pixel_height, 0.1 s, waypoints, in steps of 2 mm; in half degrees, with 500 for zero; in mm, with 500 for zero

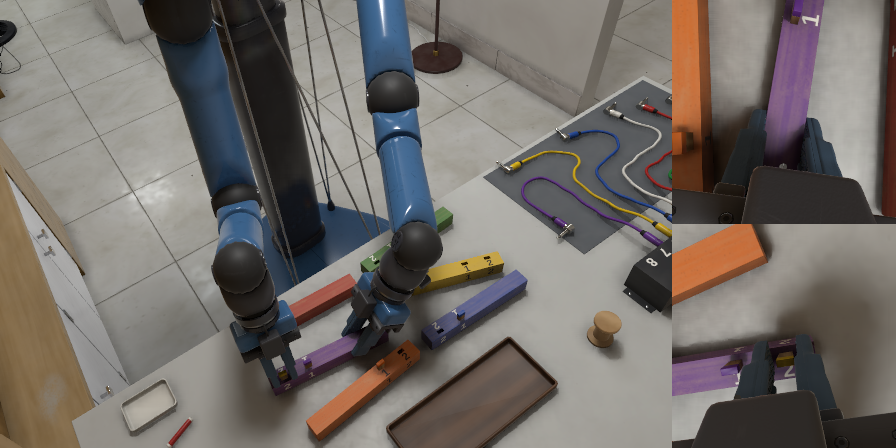R -173 836 407, 13 95 -28, -90 0 -43, 21. L -52 860 474, -49 84 -23, -43 0 90, 29. Camera 1688, -8 75 65, 99 10 0

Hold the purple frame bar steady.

R281371435499500500479 L355340412499501501471
